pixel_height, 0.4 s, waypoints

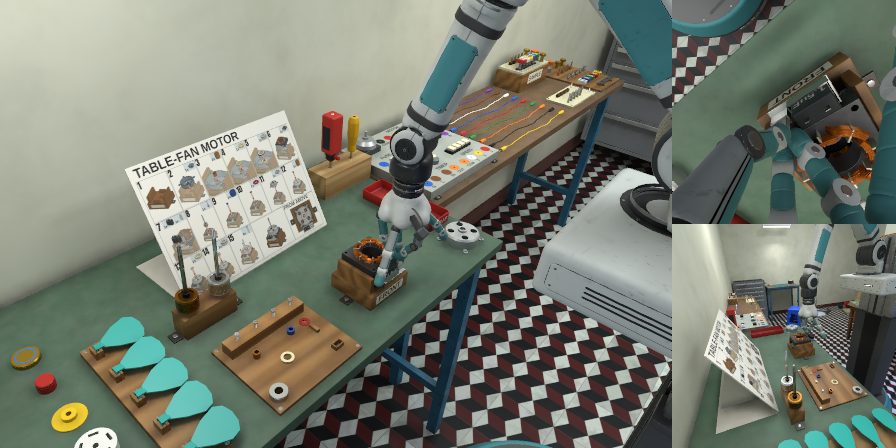R 159 655 854, 1 100 0, -72 0 69, 0, tips 0 -4 147, 109 -35 133, 6 6 150, -6 6 151, -106 -35 134. Base. Camera 761, 2 57 82, 100 -4 0

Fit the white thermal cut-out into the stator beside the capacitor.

R399252107500500500501t500502498i498500501m497496498r504496498l502501502
